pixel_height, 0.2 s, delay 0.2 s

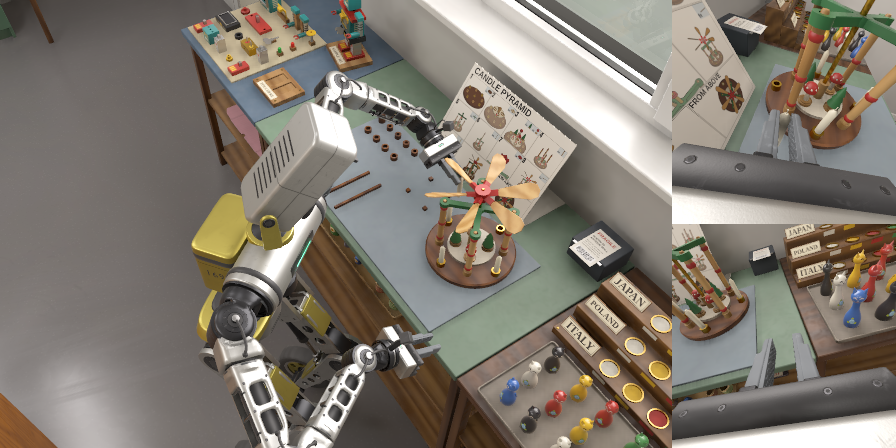R 168 1367 729, 81 42 41, 46 0 -89, 23. L 298 1388 1261, 53 42 -74, -81 0 -58, 13. Base. Camera 1508, -3 78 62, 100 4 0

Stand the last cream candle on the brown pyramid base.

R430342141 L483184119500524500495 B500500500
